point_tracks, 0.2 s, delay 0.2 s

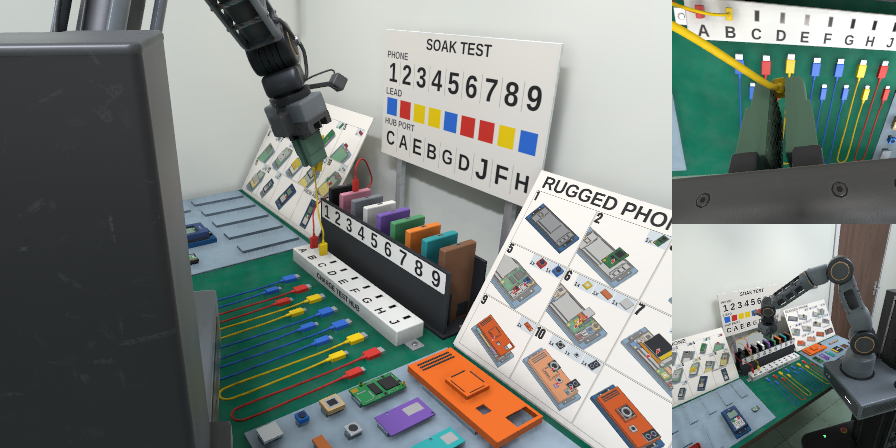R -40 -118 923, 33 85 42, 71 7 -70, 7. Base. Camera 1307, 0 -92 -39
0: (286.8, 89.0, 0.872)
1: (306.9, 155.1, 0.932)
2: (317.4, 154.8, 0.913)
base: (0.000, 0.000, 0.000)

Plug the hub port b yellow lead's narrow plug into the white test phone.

0: (315.0, 96.9, 0.875)
1: (345.7, 152.3, 0.947)
2: (352.5, 153.4, 0.931)
